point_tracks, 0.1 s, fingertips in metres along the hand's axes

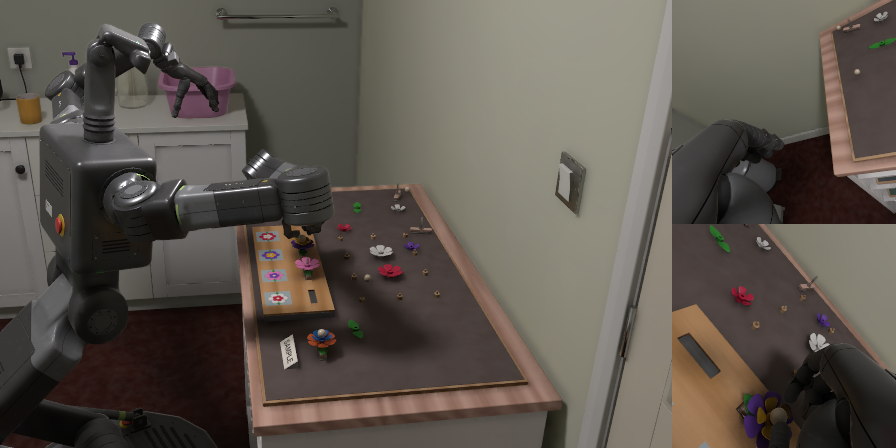R -77 33 1822, -2 90 43, 89 -18 42, 9, tips 17 30 106, 18 64 108, 6 43 71, -10 41 63, -22 39 57. L -381 -309 2081, -2 90 43, -84 22 -50, 96, tips 15 12 123, 21 -106 124, 4 -106 125, -13 -107 122, -28 -104 102. Base. Camera 893, 2 -90 -43
0: (302.4, 190.4, 1.770)
1: (296.9, 238.0, 1.816)
2: (307.9, 235.7, 1.828)
3 thumb: (0.017, 0.030, 0.106)
4 index: (0.018, 0.064, 0.108)
5 middle: (0.006, 0.043, 0.071)
6 ring: (-0.010, 0.041, 0.063)
7 little: (-0.022, 0.039, 0.057)
10: (191.8, 65.6, 2.029)
11: (174.4, 112.5, 2.052)
12: (214.1, 106.2, 2.110)
13 thumb: (0.015, 0.012, 0.123)
14 index: (0.021, -0.106, 0.124)
15 middle: (0.004, -0.106, 0.125)
16 ring: (-0.013, -0.107, 0.122)
17 little: (-0.028, -0.104, 0.102)
base: (0.000, 0.000, 0.000)

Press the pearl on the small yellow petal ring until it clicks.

0: (302.4, 190.5, 1.770)
1: (296.9, 238.1, 1.816)
2: (307.9, 235.8, 1.828)
4 index: (0.018, 0.063, 0.108)
5 middle: (0.006, 0.044, 0.074)
6 ring: (-0.010, 0.041, 0.065)
7 little: (-0.022, 0.039, 0.059)
